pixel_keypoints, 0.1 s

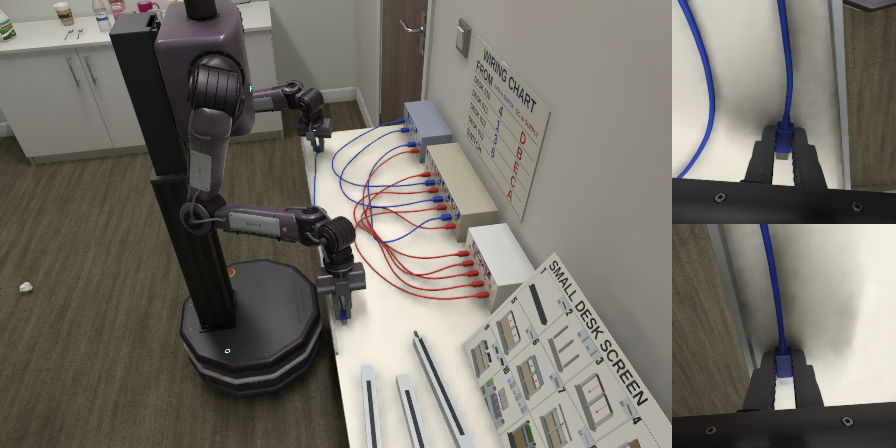R 17 210 1186, 8 90 44, 99 -12 7, 14. L -60 -264 1739, 9 56 82, -98 -9 17, 14. Base. Camera 1699, -4 -76 -65

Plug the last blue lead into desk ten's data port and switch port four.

R502565499502631499510630499 L477346499479383498484384500 B500500500
